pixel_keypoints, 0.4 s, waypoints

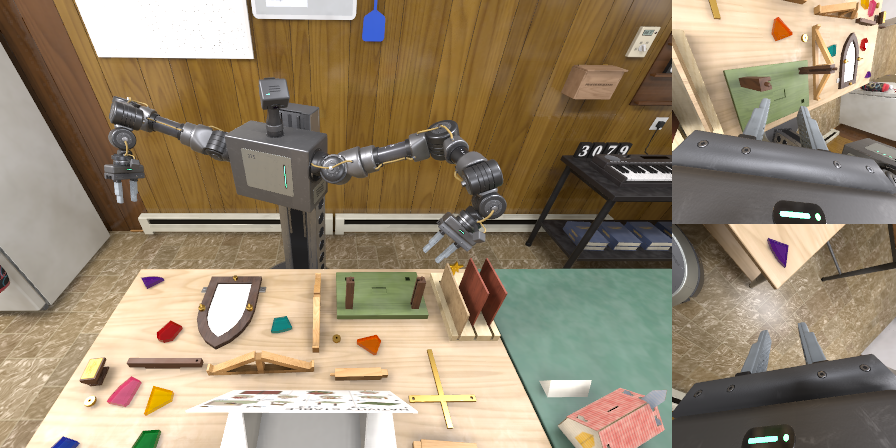R -747 -90 1118, -9 97 25, -39 20 -90, 39. L 290 88 933, -61 70 37, -77 -63 -8, 39. Base. Camera 882, 1 -79 -62

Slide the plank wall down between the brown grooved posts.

R289411500300460500284463500 L635516465607559493627565492 B500500500
